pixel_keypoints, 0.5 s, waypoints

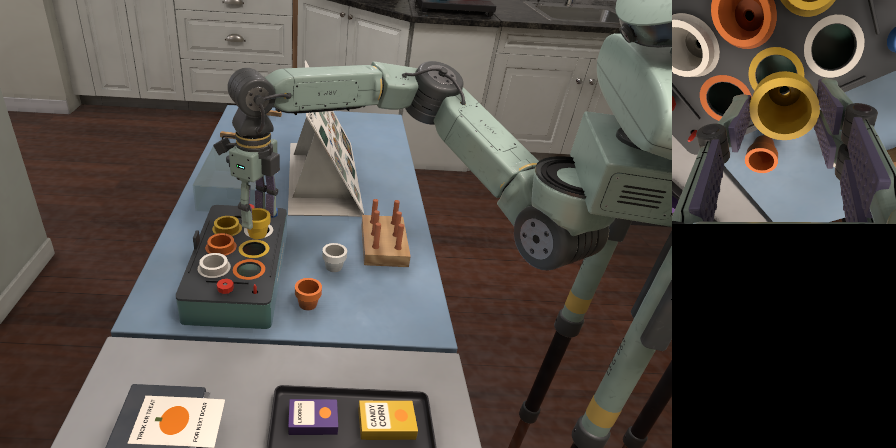R -157 -23 1029, -5 83 55, 46 -48 75, 51. Base. Camera 710, 5 -83 -55

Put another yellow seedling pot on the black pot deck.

R414402495407495497425473493 B500500500
